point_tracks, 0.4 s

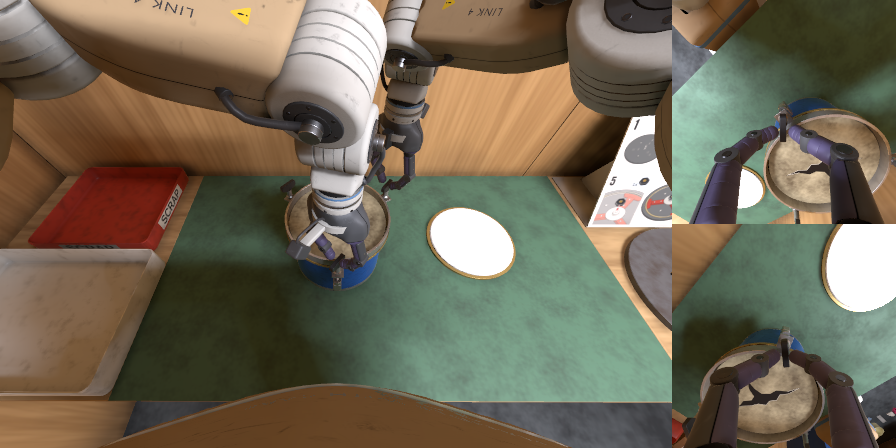R 107 -91 551, 0 60 80, 72 56 -41, 9, tips 0 -12 145, 0 14 146. L 2 56 441, 0 59 81, -82 -46 34, 11, tips 0 14 145, 0 -14 146. Base. Head 0 53. Camera 581, 0 -59 -80
0: (397.6, 128.5, 0.455)
1: (381.0, 175.9, 0.557)
2: (392.3, 182.9, 0.545)
3: (0.000, -0.012, 0.145)
4: (0.000, 0.014, 0.146)
10: (336.4, 211.1, 0.344)
11: (328.5, 251.8, 0.446)
12: (343.7, 261.2, 0.436)
13: (0.000, 0.014, 0.145)
14: (0.000, -0.014, 0.146)
base: (0.000, 0.000, 0.000)
head: (0.002, 0.930)

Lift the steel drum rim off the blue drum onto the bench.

0: (399.9, 120.2, 0.442)
1: (383.6, 168.4, 0.548)
2: (392.7, 179.1, 0.530)
3: (0.000, -0.015, 0.146)
4: (0.000, 0.016, 0.146)
10: (331.3, 198.5, 0.339)
11: (322.2, 243.5, 0.439)
12: (342.0, 251.1, 0.431)
13: (0.000, 0.017, 0.146)
14: (0.000, -0.015, 0.146)
head: (0.004, 0.930)
